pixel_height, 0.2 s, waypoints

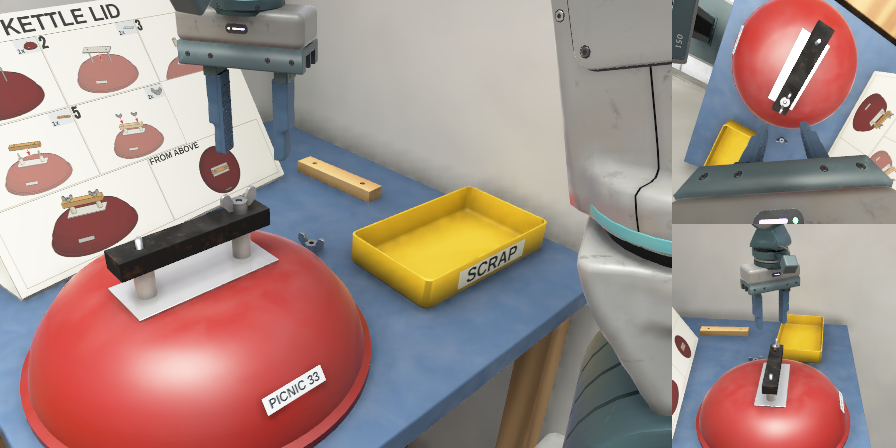R -72 215 531, 0 100 0, -97 0 24, 46. Base. Camera 408, 1 49 87, 100 -2 0

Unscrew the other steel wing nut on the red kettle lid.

R241152190500518500500 B500500500
